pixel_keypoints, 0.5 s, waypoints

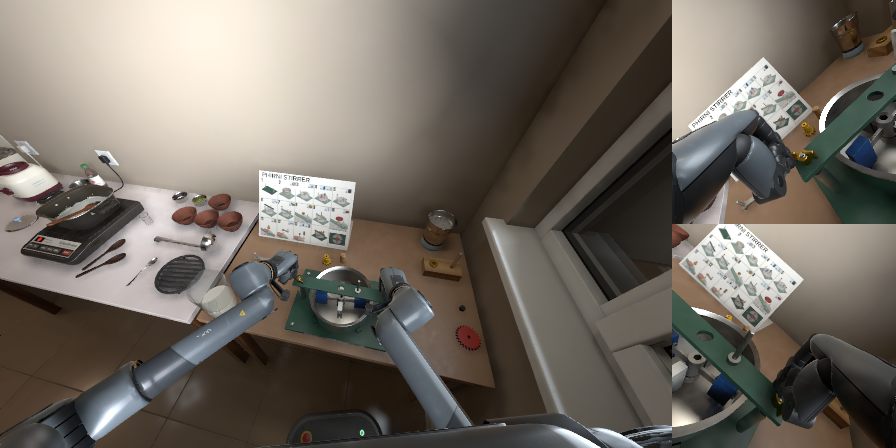R 149 204 703, -1 56 83, 3 -83 56, 0, tips 23 44 81, 23 45 123, 6 44 75, -13 40 67. L -142 163 741, 7 56 82, -36 78 -51, 0, tips 24 -44 81, 23 -40 120, 6 -43 75, -13 -40 67. Base. Head -4 46. Camera 799, 0 -70 -72

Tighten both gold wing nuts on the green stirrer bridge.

R559573503550599503550589503t500501500i500503501m500500500r500499501 L452546507459574507462566506t500500500i500492503m500500500r500500500 B500500500
